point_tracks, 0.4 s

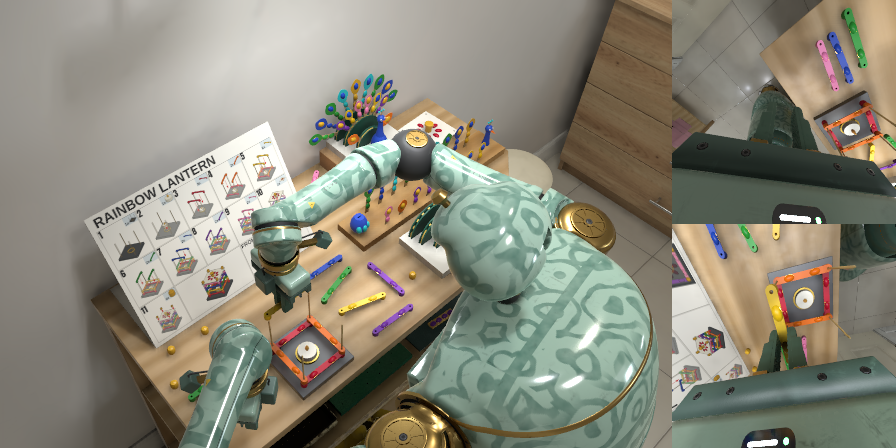R -96 143 1208, 0 66 75, 67 56 -49, 11. L -138 317 1093, -1 66 75, 12 -75 65, 22. Base. Camera 1166, 0 -65 -76
0: (278.7, 260.9, 1.117)
1: (277.4, 295.7, 1.216)
2: (287.9, 306.1, 1.201)
10: (245.4, 379.2, 1.002)
11: (254.8, 401.8, 1.107)
12: (249.8, 425.3, 1.079)
base: (0.000, 0.000, 0.000)

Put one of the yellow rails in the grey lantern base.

0: (279.8, 265.3, 1.129)
1: (280.2, 301.2, 1.224)
2: (287.0, 307.9, 1.214)
10: (245.5, 379.0, 1.002)
11: (254.9, 401.7, 1.107)
12: (249.9, 425.3, 1.079)
